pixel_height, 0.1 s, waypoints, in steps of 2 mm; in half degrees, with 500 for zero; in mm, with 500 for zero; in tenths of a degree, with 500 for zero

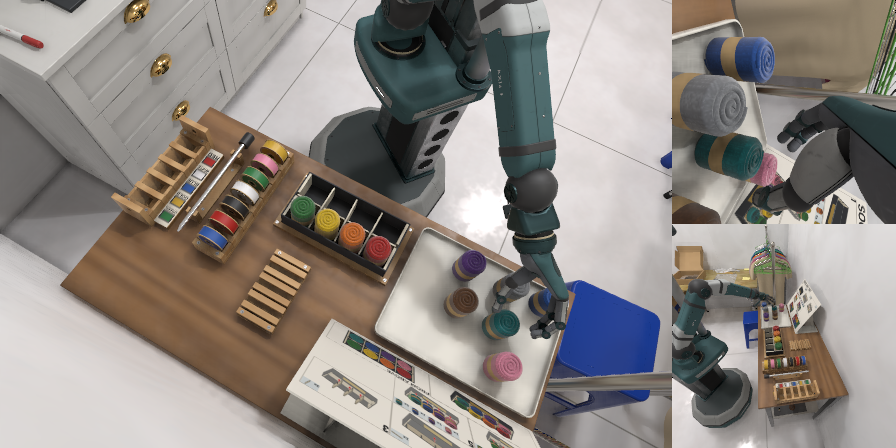R 375 728 129, -38 70 -61, 85 0 -52, 58, tips 15 10 124, 22 83 125, 4 83 125. Base. Camera 1632, 6 92 38, 100 -7 0

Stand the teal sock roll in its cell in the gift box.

R513318445500501500500t500500500i500500500m500500500 B500500499
